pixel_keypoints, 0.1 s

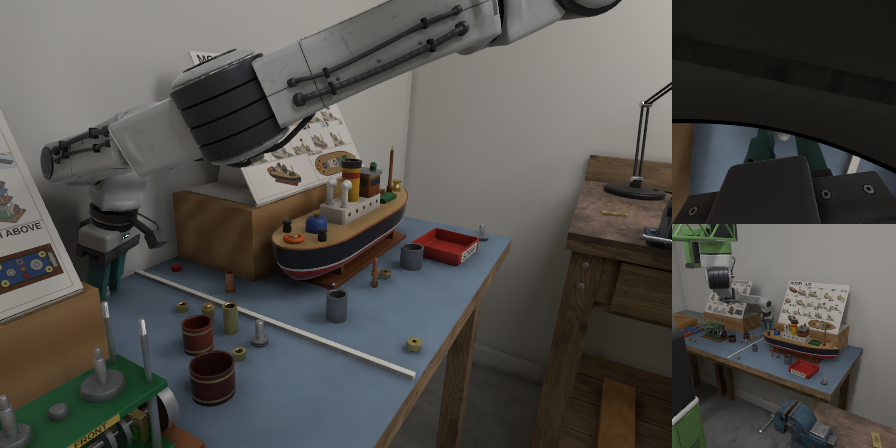R -396 108 759, -29 89 34, 16 -31 94, 27. Base. Camera 376, 3 -95 -32

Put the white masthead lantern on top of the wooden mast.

R277499500261601505277585496 B500500500
